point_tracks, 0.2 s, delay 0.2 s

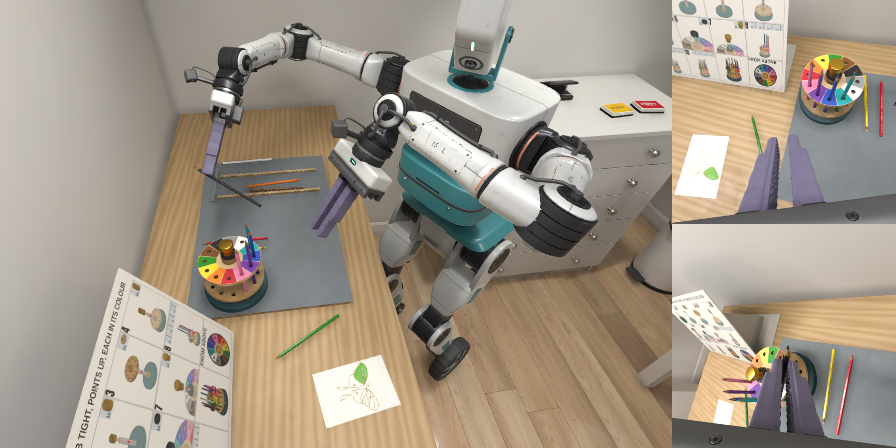R -292 -124 890, -22 97 -3, -23 -2 97, 7. L -30 7 769, -51 76 39, -48 -63 61, 13. Base. Camera 1640, 2 -70 -71
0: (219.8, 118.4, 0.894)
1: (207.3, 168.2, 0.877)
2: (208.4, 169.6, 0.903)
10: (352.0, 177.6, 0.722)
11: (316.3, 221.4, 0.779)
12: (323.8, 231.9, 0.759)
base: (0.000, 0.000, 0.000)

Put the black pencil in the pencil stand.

0: (224.2, 122.9, 0.866)
1: (208.9, 172.8, 0.840)
2: (206.9, 173.7, 0.858)
10: (351.9, 177.7, 0.722)
11: (316.3, 221.5, 0.779)
12: (323.8, 232.0, 0.760)
